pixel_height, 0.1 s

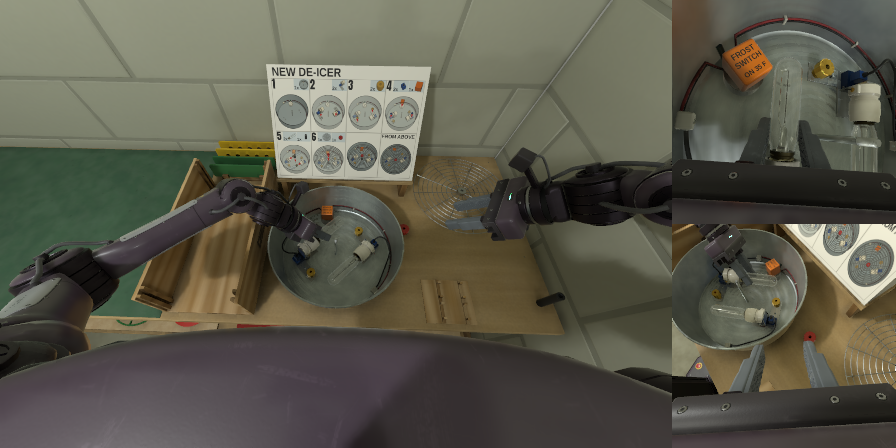R 250 435 281, -55 76 34, 53 0 85, 43. L -41 642 349, 57 81 13, 65 -35 -68, 31. Base. Camera 685, 0 86 51, 100 0 0

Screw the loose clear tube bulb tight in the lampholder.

R456214250 L321233043500500500515 B500500500
